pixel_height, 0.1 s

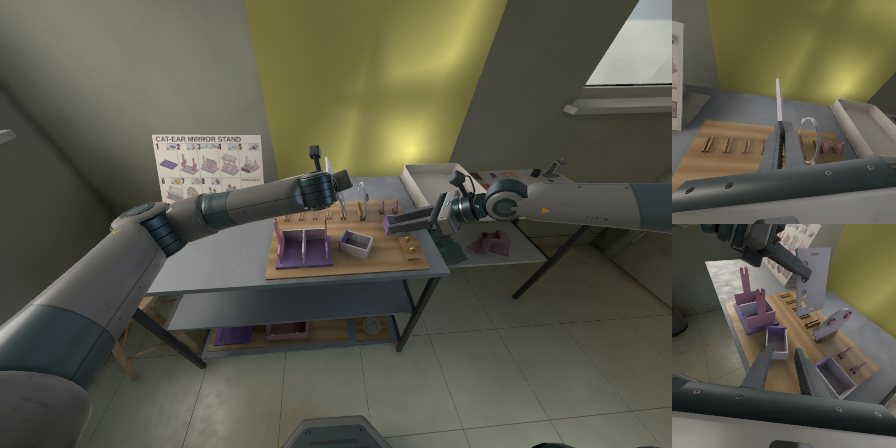R 173 431 477, -68 61 40, 51 1 86, 40. L -9 386 619, 12 47 87, 93 -36 7, 6. Base. Head -3 42. Camera 590, 0 67 74, 100 0 0

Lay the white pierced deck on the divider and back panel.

R395223159 L320188212504499458494 B500500500 E501500
